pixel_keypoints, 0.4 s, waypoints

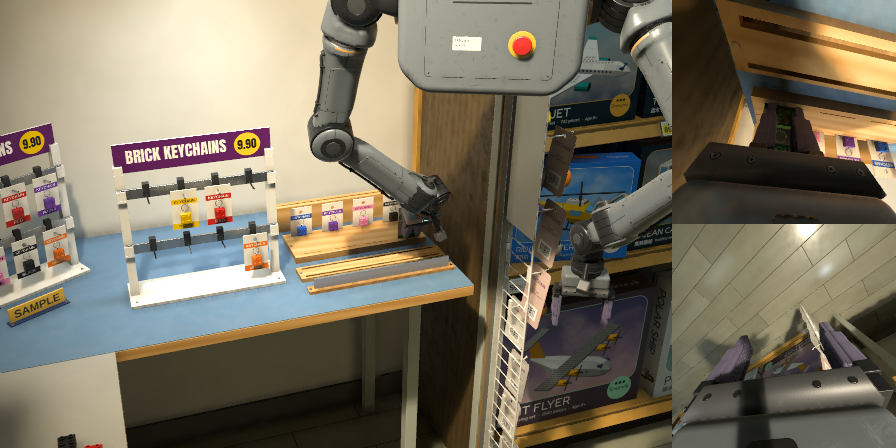R 538 212 1758, 1 90 43, -99 -6 16, 94. L 202 20 2146, -18 47 86, -95 15 -28, 23. Base. Camera 992, -1 -90 -44

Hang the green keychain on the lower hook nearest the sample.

R747571500 L572470477554505479567503478 B500500500
